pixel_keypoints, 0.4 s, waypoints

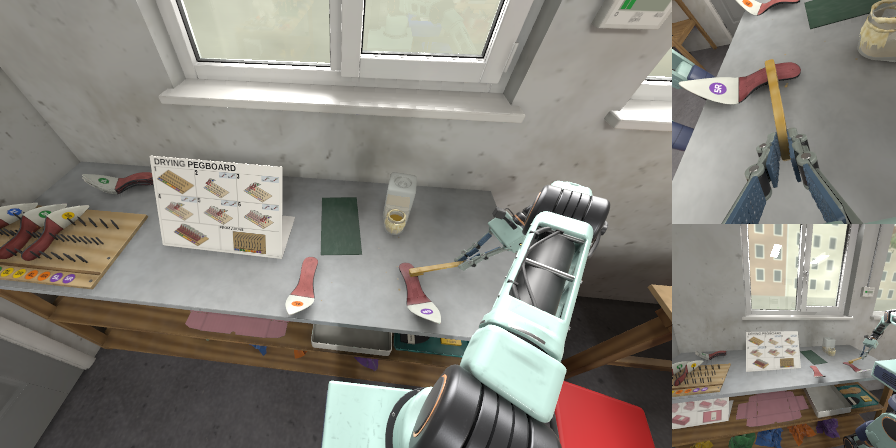R 394 116 846, -66 61 43, -18 -69 70, 13. Base. Head 6 49. Camera 764, 0 -66 -75

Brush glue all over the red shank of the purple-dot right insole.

R652510534622552526618544520 B500500500 E499500
